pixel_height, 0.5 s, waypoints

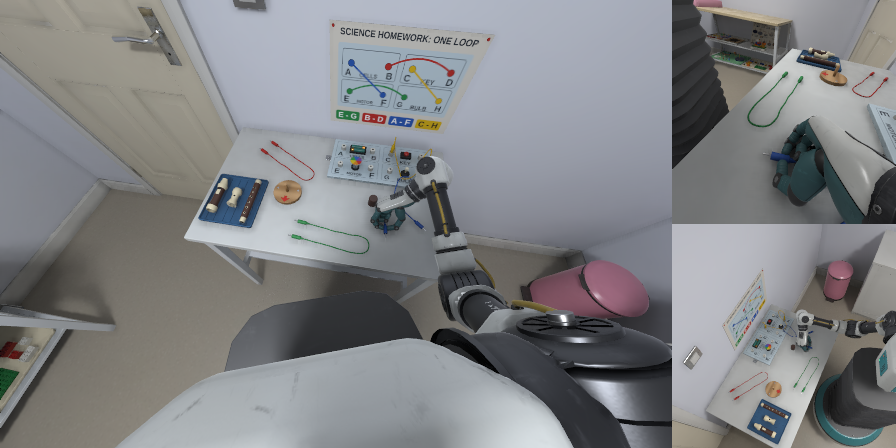R 161 640 320, -8 88 -46, -98 0 17, 1, tips 18 34 106, 19 56 108, 6 43 68, -10 40 61, -21 40 55. Base. Head -9 57. Camera 637, 1 88 47, 100 -1 0

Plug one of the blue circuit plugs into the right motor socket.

R378220062542491516499t500508496i501492496m500501496r500501496l500501497
